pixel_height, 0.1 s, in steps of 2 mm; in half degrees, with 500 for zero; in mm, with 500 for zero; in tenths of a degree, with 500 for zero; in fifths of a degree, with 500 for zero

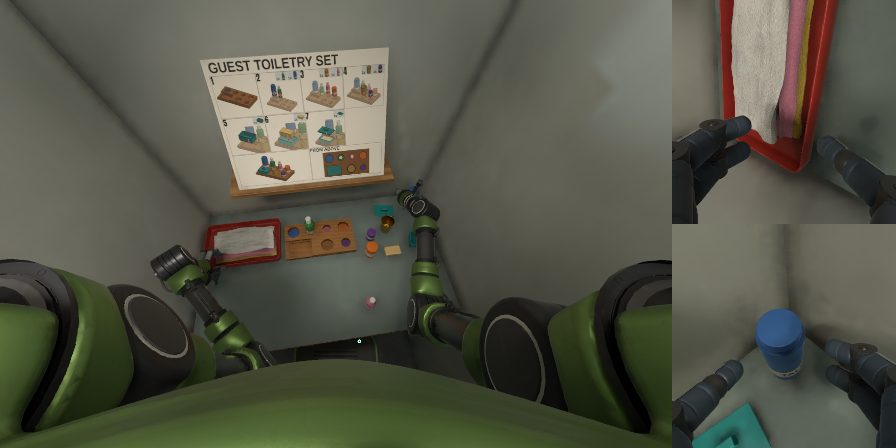R 331 791 593, 39 67 63, 85 0 -53, 66, tips 0 -42 146, 12 41 147, -12 41 147. L -441 788 282, -9 80 60, 12 60 -79, 53, tips 0 36 146, 12 -34 147, -12 -34 147. Base. Head 0 60. Camera 1711, 0 87 50, 100 0 0

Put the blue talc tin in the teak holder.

R411195457500500500501t500500500i500500500m500500500 L215262461500500500501t500499500i500500500m500500500 B500500500 E501500
